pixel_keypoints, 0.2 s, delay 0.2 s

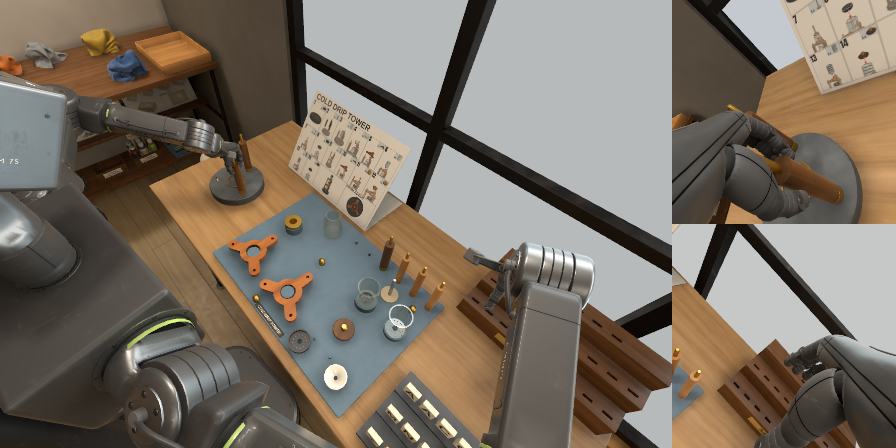R 291 107 545, -3 62 78, 65 -58 49, 81, tips 13 -10 103, 18 89 104, 3 90 105, -11 90 102, -24 88 86. L -321 -179 984, -4 63 77, -23 75 -62, 30, tips 13 -18 105, 20 -60 105, 5 -60 105, -8 -35 53, -18 -33 48. Base. Camera 820, 3 -62 -78

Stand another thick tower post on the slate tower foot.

R700532500652619500674562501 L391366500402420507397409495t500499499i500500500m501500500r500501501l500500499 B500500500
